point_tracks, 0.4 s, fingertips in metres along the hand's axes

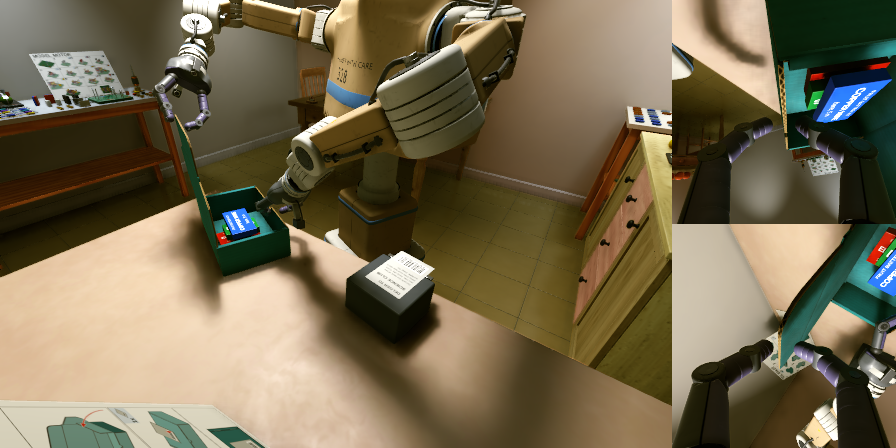R -315 -210 631, 0 93 -36, 71 25 66, 20, tips 0 -19 146, 0 18 146. L -146 -32 757, -43 32 84, -86 14 -49, 22, tips 0 19 145, 0 -19 146. Base. Camera 465, 2 -84 -54
0: (189.1, 73.9, 0.674)
1: (168.6, 114.5, 0.618)
2: (189.1, 123.7, 0.644)
3 thumb: (0.000, -0.019, 0.146)
4 index: (0.000, 0.018, 0.146)
10: (290.1, 189.6, 0.656)
11: (266.4, 210.8, 0.747)
12: (282.9, 208.8, 0.768)
13 thumb: (0.000, 0.019, 0.145)
14 index: (0.000, -0.019, 0.146)
base: (0.000, 0.000, 0.000)

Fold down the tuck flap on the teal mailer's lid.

0: (192.7, 79.2, 0.679)
1: (174.8, 120.5, 0.625)
2: (187.9, 126.9, 0.642)
3 thumb: (0.000, -0.012, 0.146)
4 index: (0.000, 0.010, 0.147)
10: (289.8, 191.8, 0.663)
11: (268.7, 212.3, 0.757)
12: (280.3, 210.8, 0.772)
13 thumb: (0.000, 0.014, 0.146)
14 index: (0.000, -0.012, 0.146)
